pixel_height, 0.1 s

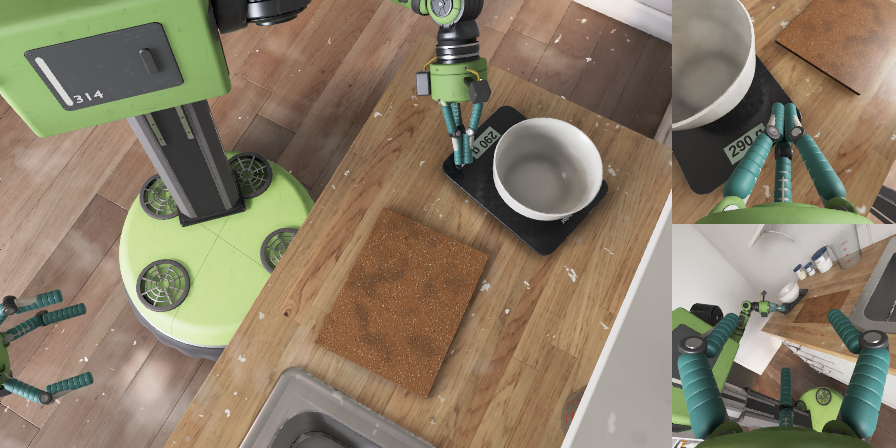R -286 750 156, 95 7 32, 31 13 -94, 102. L 196 947 463, 11 63 -77, -81 -40 -43, 2. Camera 996, 0 94 35, 100 0 0

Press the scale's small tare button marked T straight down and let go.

R080326246 L462156048500500500498
